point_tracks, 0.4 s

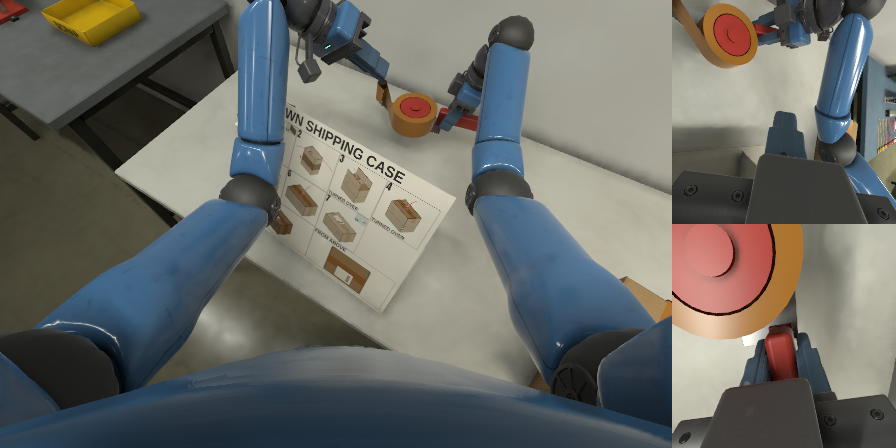R 285 -264 786, -21 39 90, 38 -81 44, 26. L 78 -277 550, 78 26 58, 56 15 -82, 0. Base. Head 0 61. Camera 1444, 0 -48 -88
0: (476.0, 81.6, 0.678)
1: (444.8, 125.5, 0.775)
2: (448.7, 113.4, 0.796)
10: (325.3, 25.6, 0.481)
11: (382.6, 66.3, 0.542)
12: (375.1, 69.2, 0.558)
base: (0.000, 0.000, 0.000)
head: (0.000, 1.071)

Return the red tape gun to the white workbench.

0: (462.5, 103.8, 0.737)
1: (435.8, 138.4, 0.840)
2: (437.5, 133.4, 0.849)
10: (325.3, 25.9, 0.481)
11: (382.5, 66.4, 0.542)
12: (375.0, 69.3, 0.558)
head: (0.002, 1.070)
